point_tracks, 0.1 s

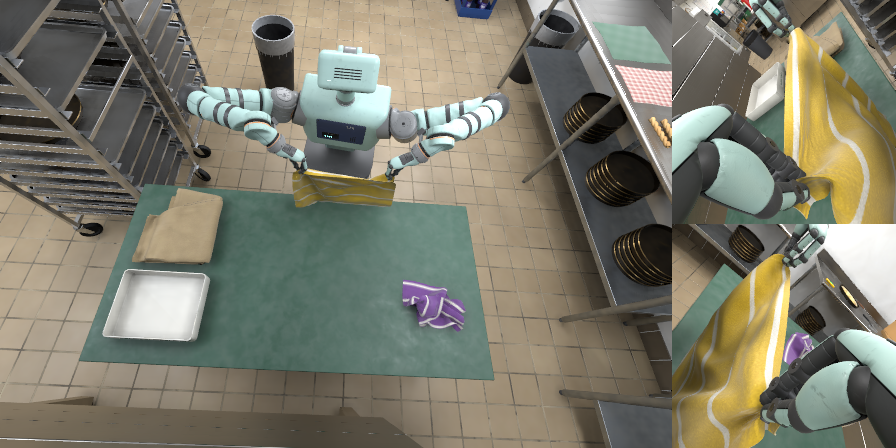R -122 -186 1011, 6 47 88, 94 28 -21, 0, tips 12 34 105, 19 41 105, 4 43 105. L 186 -165 1023, -19 46 87, 92 -21 32, 0, tips 12 -30 104, 17 -41 105, 4 -39 105. Base. Camera 1147, 7 -43 -90
0: (292.3, 142.9, 0.905)
1: (296.2, 167.3, 1.013)
2: (301.6, 168.7, 1.009)
3: (0.012, 0.034, 0.105)
4: (0.019, 0.041, 0.105)
5: (0.004, 0.043, 0.105)
10: (403.1, 151.1, 0.919)
11: (391.9, 174.2, 1.026)
12: (386.8, 175.1, 1.020)
13: (0.012, -0.030, 0.104)
14: (0.017, -0.041, 0.105)
15: (0.004, -0.039, 0.105)
base: (0.000, 0.000, 0.000)

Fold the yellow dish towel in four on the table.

0: (292.3, 140.8, 0.903)
1: (296.2, 165.4, 1.011)
2: (301.7, 166.8, 1.006)
3: (0.015, 0.056, 0.096)
4: (0.016, 0.029, 0.099)
5: (0.004, 0.035, 0.102)
10: (403.2, 148.1, 0.918)
11: (392.0, 171.5, 1.025)
12: (386.9, 172.5, 1.019)
13: (0.015, -0.049, 0.097)
14: (0.016, -0.028, 0.099)
15: (0.004, -0.034, 0.102)
base: (0.000, 0.000, -0.001)
